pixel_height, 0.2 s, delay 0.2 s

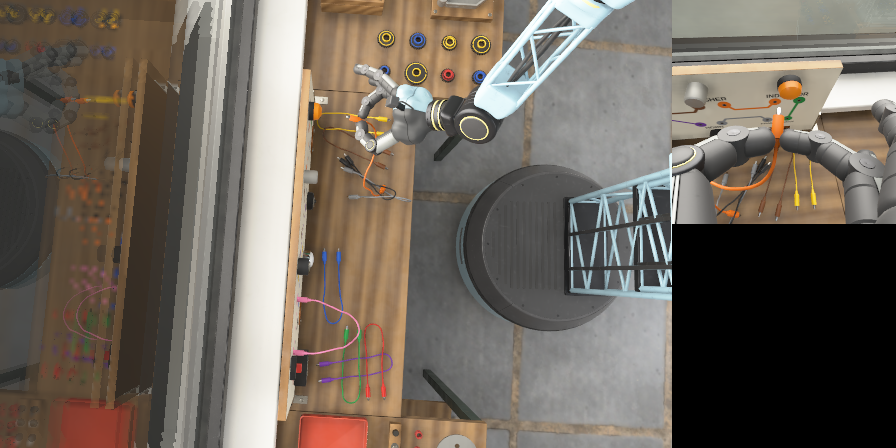R 61 1184 335, -78 61 15, 20 0 98, 3, tips 0 -21 159, 30 95 176, 0 6 162, -30 94 177. Base. Camera 1467, 1 100 9, 100 -1 0

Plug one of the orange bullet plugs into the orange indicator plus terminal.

R348115221504500485497t500517490i500500500m500474480r500501499 B500500500
